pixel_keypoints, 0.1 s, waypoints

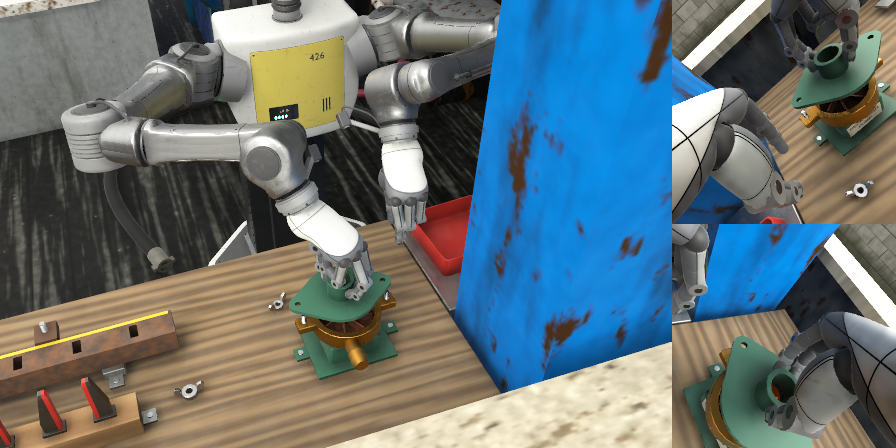R 8 89 1050, 2 75 66, 80 39 -46, 35, tips 14 24 134, 26 75 135, 6 75 135, -11 45 61. L 102 5 1149, 2 75 66, -20 -64 74, 21, tips 14 -25 134, 16 -77 136, 7 -47 80, -11 -44 72. Base. Camera 913, -2 -75 -66

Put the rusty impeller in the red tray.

R419504480417584478436600484t503535488i497481494m499482493r499501499 L532467443528541446533563448t500500500i501500500m500500501r500500500 B500500500
